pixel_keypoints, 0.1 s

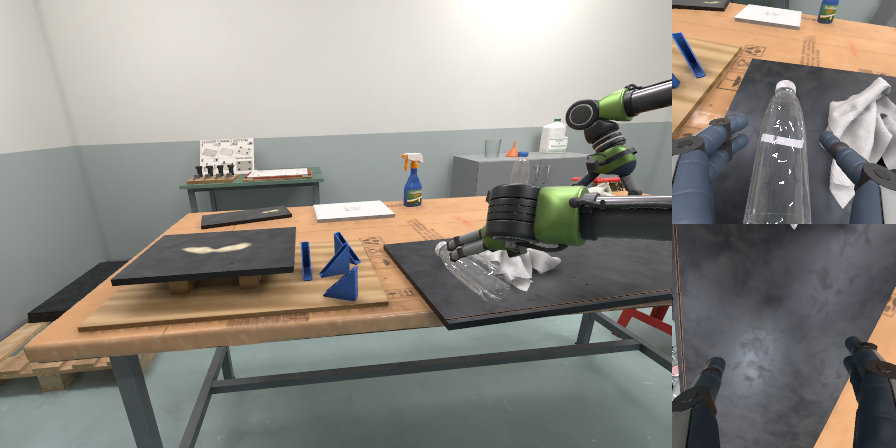R 670 -41 808, 4 95 31, -46 -26 85, 126, tips 0 -75 146, 12 74 147, -12 74 147. L 292 54 676, -14 33 93, 98 -10 18, 77, tips 0 48 146, 12 -46 147, -12 -46 147. Base. Camera 367, -3 -95 -31

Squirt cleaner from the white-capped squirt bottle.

R773403501799484501731466501 L666539540648557531616563536t500486499i500510500m500510500
